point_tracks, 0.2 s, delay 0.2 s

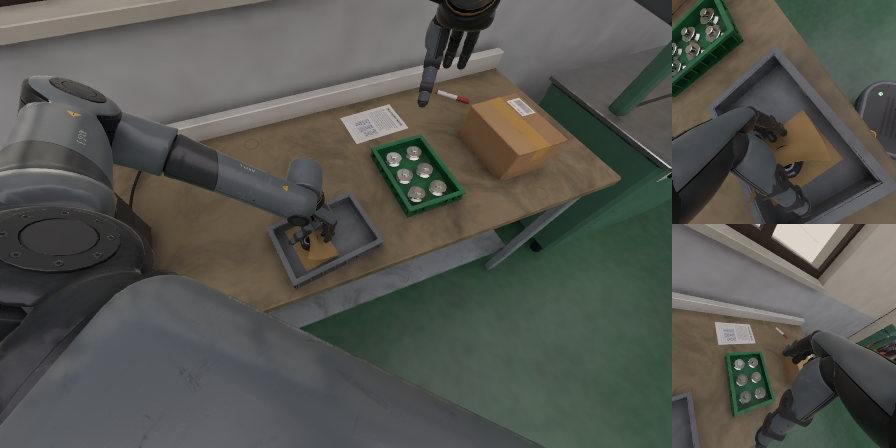R 159 -240 467, 0 51 86, 41 -78 47, 96, tips 17 -13 122, 29 106 123, 6 107 125, -18 107 121. L -68 37 765, -46 64 61, -75 9 -66, 90, tips 17 7 124, 28 -98 125, 6 -101 124, -17 -100 121. Camera 1544, 0 -51 -86
0: (460.2, -14.1, 0.364)
1: (423.2, 96.4, 0.440)
2: (440.9, 57.6, 0.495)
3: (0.017, -0.013, 0.122)
4: (0.029, 0.106, 0.123)
5: (0.006, 0.107, 0.125)
6: (-0.018, 0.107, 0.121)
10: (330.0, 206.4, 0.692)
11: (292.3, 239.5, 0.729)
12: (325.5, 234.6, 0.801)
13: (0.017, 0.007, 0.124)
14: (0.028, -0.098, 0.125)
15: (0.006, -0.101, 0.124)
16: (-0.017, -0.100, 0.121)

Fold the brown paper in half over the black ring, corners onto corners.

0: (460.1, -14.0, 0.366)
1: (423.3, 96.1, 0.442)
2: (440.9, 57.5, 0.496)
4: (0.029, 0.106, 0.124)
10: (328.3, 200.0, 0.687)
11: (289.0, 233.5, 0.720)
12: (323.7, 229.5, 0.797)
14: (0.029, -0.105, 0.123)
15: (0.006, -0.101, 0.125)
